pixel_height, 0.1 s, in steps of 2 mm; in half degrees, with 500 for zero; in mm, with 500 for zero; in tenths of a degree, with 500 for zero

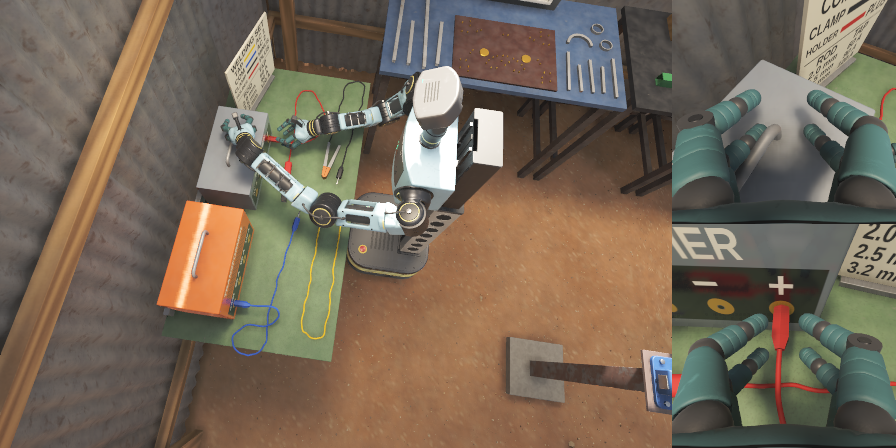R -145 1319 783, -84 54 7, 8 0 100, 26, tips 19 -21 131, 19 21 131, -19 23 131, -19 -23 131. L -295 1198 757, -34 52 78, 92 1 39, 40, tips 19 28 131, 19 -28 131, -19 -24 130, -19 28 131. Base. Camera 2204, 5 95 31, 100 -5 0

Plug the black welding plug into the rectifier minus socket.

R287133455500494498500t500500500i500500500m500498500r500501500 L238123501500498499501t500500500i500500500m500519493r500500500 B500500500
